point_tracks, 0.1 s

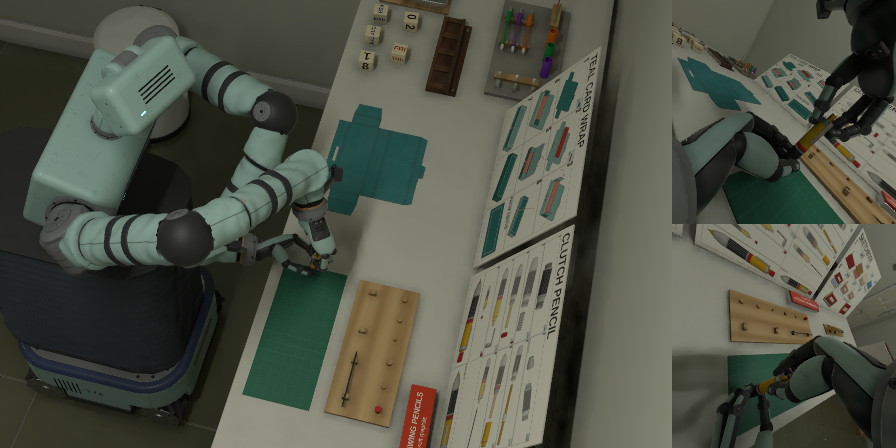R -34 61 1939, -17 44 88, 42 84 -34, 9, tips 12 28 105, 17 49 106, 3 50 106. L -50 86 1994, 75 63 -17, -64 64 -43, 10, tips 12 -28 104, 17 -50 105, 3 -51 104. Base. Camera 1777, 2 -53 -84
0: (327.3, 227.9, 1.833)
1: (314.0, 248.6, 1.944)
2: (320.2, 261.3, 1.934)
3: (0.012, 0.028, 0.105)
4: (0.017, 0.049, 0.106)
5: (0.003, 0.050, 0.106)
10: (264.8, 227.8, 2.015)
11: (304.9, 271.3, 1.988)
12: (314.7, 261.3, 2.001)
13: (0.012, -0.028, 0.104)
14: (0.017, -0.050, 0.105)
15: (0.003, -0.051, 0.104)
base: (0.000, 0.000, 0.000)

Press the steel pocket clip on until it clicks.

0: (327.3, 228.4, 1.835)
1: (314.1, 249.6, 1.945)
2: (319.8, 261.2, 1.937)
3: (0.013, 0.030, 0.102)
4: (0.017, 0.054, 0.105)
5: (0.004, 0.053, 0.104)
10: (265.0, 227.8, 2.015)
11: (306.7, 269.7, 1.990)
12: (313.3, 263.0, 1.999)
13: (0.015, -0.050, 0.095)
14: (0.017, -0.035, 0.099)
15: (0.004, -0.043, 0.101)
